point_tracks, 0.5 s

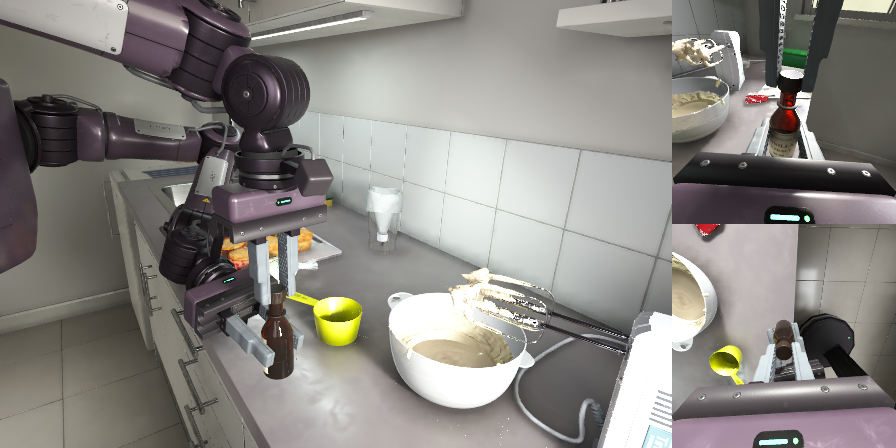R -68 72 460, -1 94 33, -78 20 -60, 21. L -66 143 483, 71 47 -52, -67 24 -70, 35. Camera 410, 1 -94 -33
0: (269.9, 182.4, 0.420)
1: (289.5, 281.6, 0.472)
2: (257.7, 292.3, 0.447)
10: (220.8, 288.2, 0.545)
11: (260.1, 355.0, 0.463)
12: (295.8, 334.3, 0.502)

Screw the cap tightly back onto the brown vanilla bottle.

0: (270.7, 190.0, 0.423)
1: (282.3, 290.3, 0.469)
2: (267.0, 295.7, 0.457)
10: (220.9, 288.2, 0.545)
11: (263.5, 353.0, 0.467)
12: (293.0, 335.9, 0.498)
